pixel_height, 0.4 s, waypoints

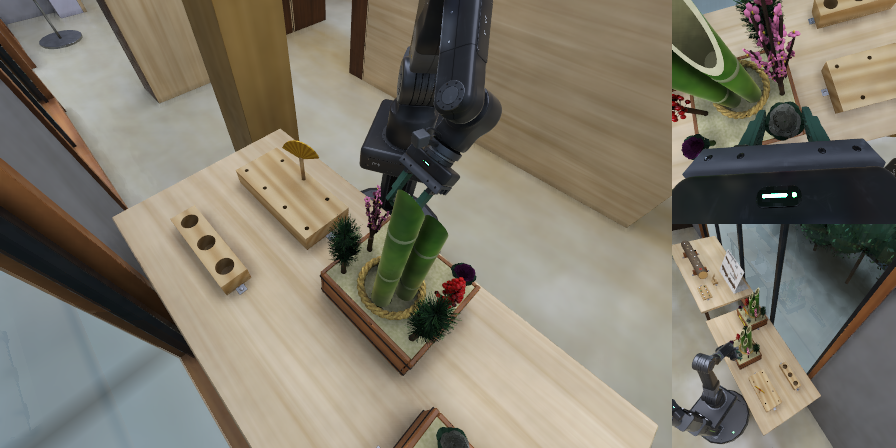R 141 508 410, -48 82 -31, -53 0 85, 50. Camera 736, 0 82 58, 100 0 0

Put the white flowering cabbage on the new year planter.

R398207213500499500487
